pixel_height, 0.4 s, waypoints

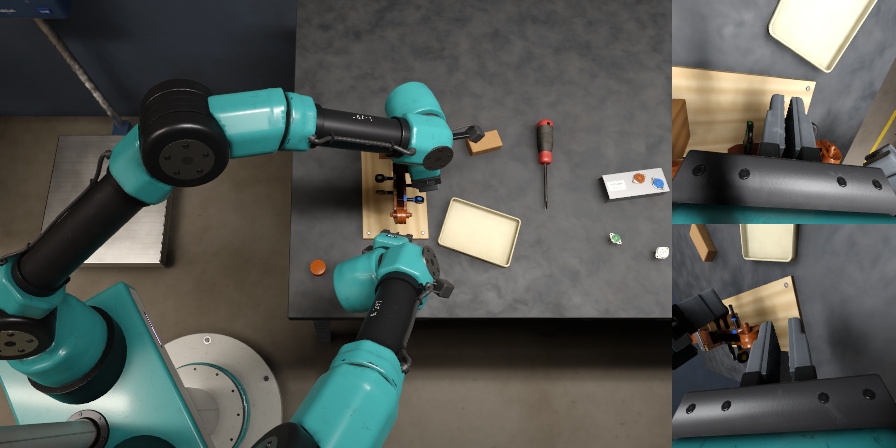R 129 920 263, 43 76 49, -8 57 -82, 12. L 182 938 404, 27 93 -26, 0 -27 -96, 5. Camera 1041, 0 95 32, 100 0 0

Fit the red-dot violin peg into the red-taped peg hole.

R404249121500500499500 L424183104505500500495
